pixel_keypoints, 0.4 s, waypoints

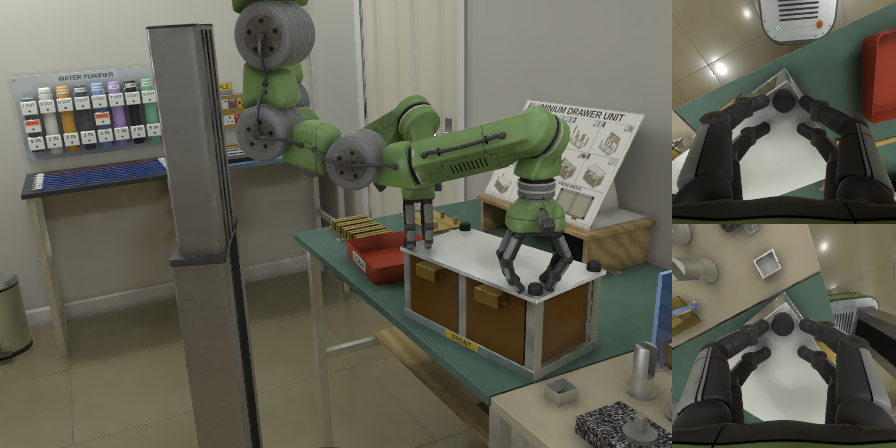R 339 97 1079, 6 95 30, -100 4 5, 33, tips 18 -24 147, 18 25 147, -18 24 147, -18 -24 146. L 174 31 1321, 6 95 30, 4 -31 95, 33, tips 19 24 147, 18 -24 147, -18 -24 146, -18 24 147. Base. Camera 621, -6 -95 -30

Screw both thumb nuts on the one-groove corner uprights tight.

R690487493692579511680593477t500501500i500500500m500500500r500500500 L576436511566514505589521516t500500500i500500500m500500500r500500500 B500500500
